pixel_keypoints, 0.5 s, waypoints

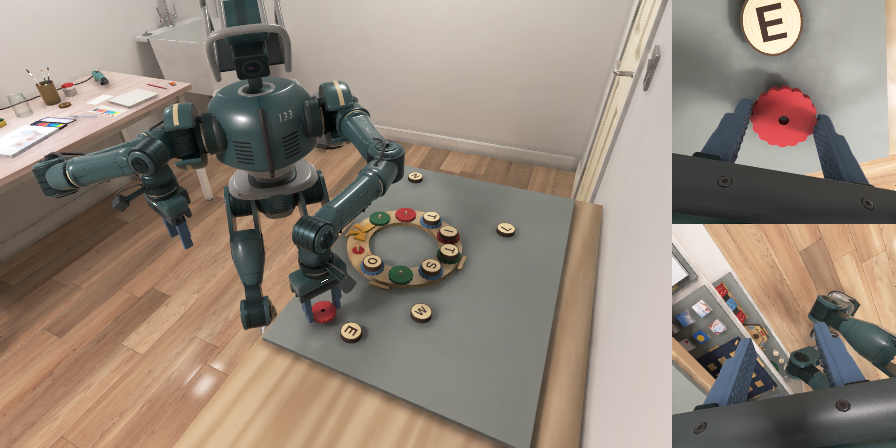R -356 30 983, 7 78 62, -71 -40 58, 54. L -28 184 929, 7 79 61, -85 37 -38, 57. Base. Camera 760, -7 -78 -62

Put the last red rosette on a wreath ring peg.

R328453500 L499497553489569552515550547 B500500500
